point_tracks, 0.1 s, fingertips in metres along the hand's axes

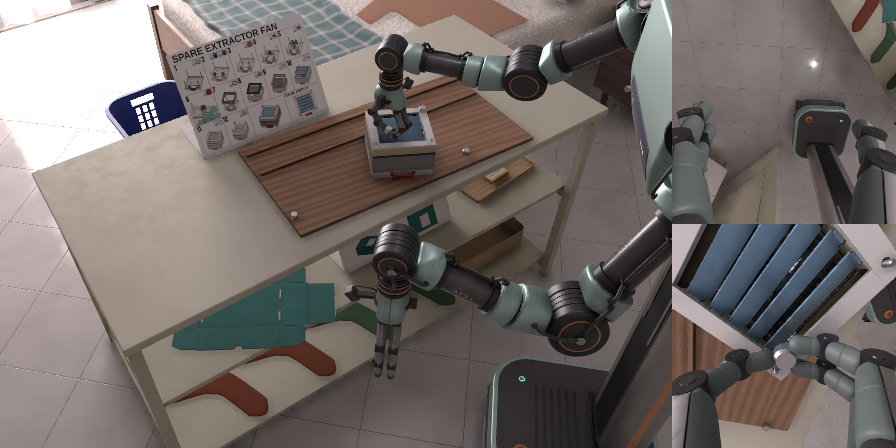R 138 -241 1737, 2 70 71, 75 46 -48, 11, tips 0 -16 129, 12 12 131, -12 13 130. L 101 208 1224, 2 70 71, 20 -70 68, 126, tips 0 75 145, 12 -74 147, -12 -74 147. Base. Camera 1214, -2 -70 -71
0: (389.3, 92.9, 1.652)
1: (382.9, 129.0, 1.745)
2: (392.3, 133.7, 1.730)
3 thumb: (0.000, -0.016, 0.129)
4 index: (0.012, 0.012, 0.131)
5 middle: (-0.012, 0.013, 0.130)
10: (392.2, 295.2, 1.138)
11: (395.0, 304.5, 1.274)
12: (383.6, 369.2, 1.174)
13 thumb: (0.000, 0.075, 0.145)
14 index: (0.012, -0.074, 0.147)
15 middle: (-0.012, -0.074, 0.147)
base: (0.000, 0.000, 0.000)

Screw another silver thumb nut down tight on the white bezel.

0: (378.6, 98.6, 1.645)
1: (374.3, 135.4, 1.735)
2: (380.3, 138.4, 1.726)
3 thumb: (0.000, -0.012, 0.128)
4 index: (0.012, 0.008, 0.129)
5 middle: (-0.012, 0.009, 0.128)
10: (392.3, 295.1, 1.138)
11: (395.1, 304.4, 1.274)
12: (383.7, 369.1, 1.174)
